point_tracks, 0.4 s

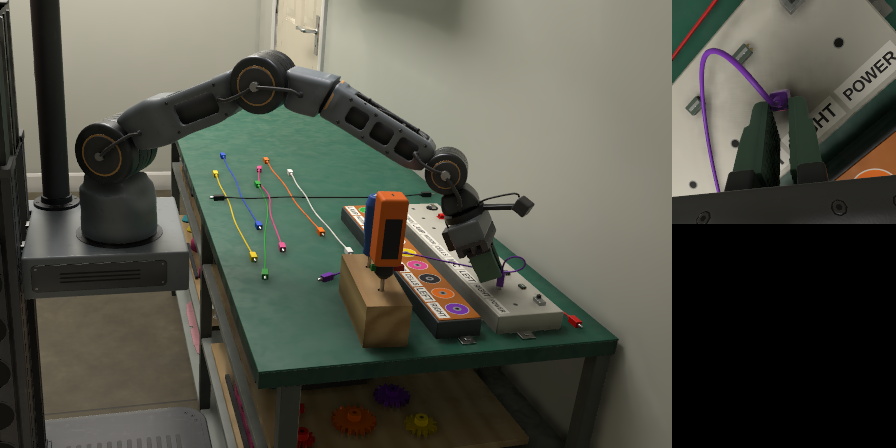R 261 79 1271, 41 89 18, -32 32 -89, 11. Base. Camera 576, 8 -93 -36
0: (461.6, 206.3, 1.250)
1: (489.9, 266.4, 1.285)
2: (487.3, 273.3, 1.257)
base: (0.000, 0.000, 0.000)

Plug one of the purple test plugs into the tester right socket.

0: (460.4, 216.9, 1.257)
1: (487.8, 277.6, 1.288)
2: (486.2, 282.2, 1.270)
